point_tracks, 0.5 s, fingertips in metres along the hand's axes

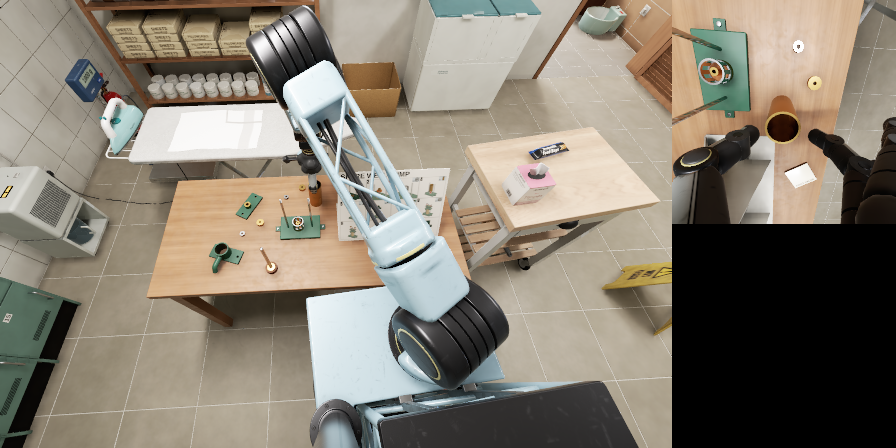R -91 -180 1163, 0 46 89, -6 -88 46, 66, tips 0 -46 176, 30 124 157, 0 44 178, -30 124 157. Base. Camera 1881, 0 -49 -87
0: (310.3, 159.6, 1.057)
1: (312.8, 187.7, 1.143)
2: (312.4, 170.6, 1.183)
3 thumb: (0.000, -0.046, 0.176)
4 index: (0.030, 0.124, 0.157)
5 middle: (0.000, 0.044, 0.178)
6 ring: (-0.030, 0.124, 0.157)
base: (0.000, 0.000, 0.000)

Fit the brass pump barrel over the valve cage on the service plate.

0: (311.3, 165.2, 1.082)
1: (313.7, 190.7, 1.172)
2: (313.4, 176.9, 1.205)
3 thumb: (0.000, -0.036, 0.176)
4 index: (0.030, 0.124, 0.158)
5 middle: (0.000, 0.035, 0.178)
6 ring: (-0.030, 0.124, 0.158)
